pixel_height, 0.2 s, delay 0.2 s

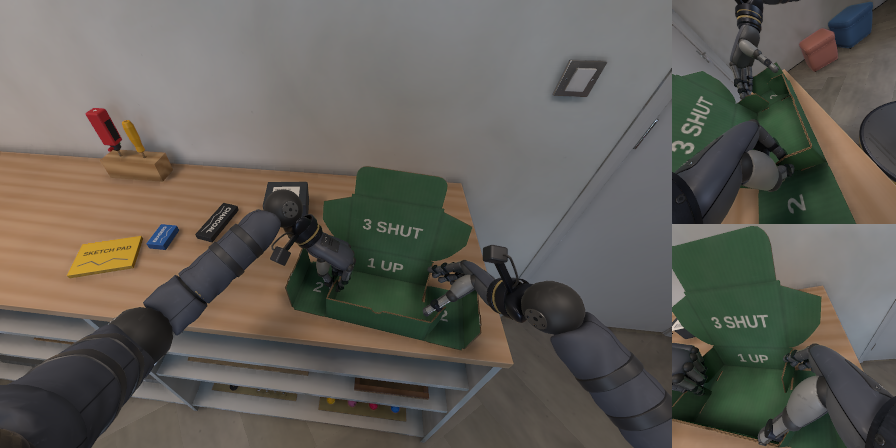R 197 531 345, -69 72 12, 36 18 92, 96, tips 15 -12 123, 23 104 125, 4 106 126, -13 107 121, -28 104 102. L 0 578 382, -1 99 -10, -99 1 13, 0, tips 16 -40 124, 17 -51 125, 7 -45 63, -10 -43 56, -22 -42 51. Base. Camera 621, 0 71 71, 100 0 0

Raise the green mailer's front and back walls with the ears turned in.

R429300078498500500500t500500501i495499500m500500500r500500500l501500500 L334287037500500501500t510469483i506528484m500500500r500500500l500500500 B500500500
